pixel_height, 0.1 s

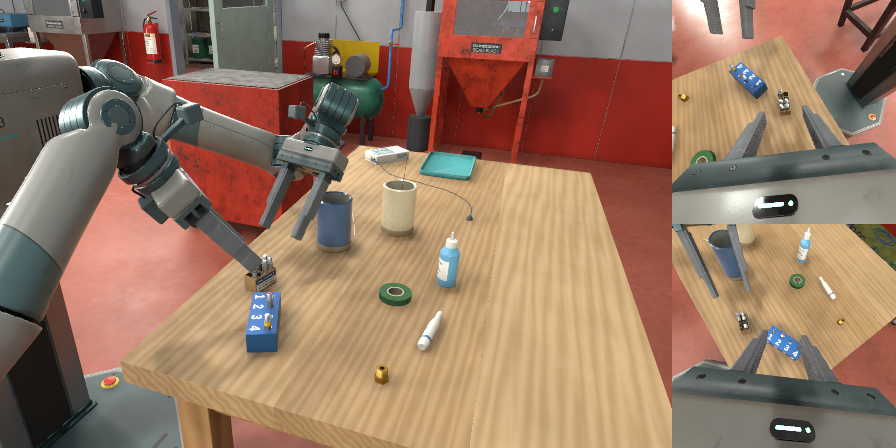R -132 351 638, 53 80 29, 49 0 -87, 60. L -92 401 822, -38 76 -52, -81 0 59, 68. Camera 499, 1 43 90, 100 -2 0

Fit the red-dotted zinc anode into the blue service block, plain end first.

R239248152500500501500 L282224102500500500500
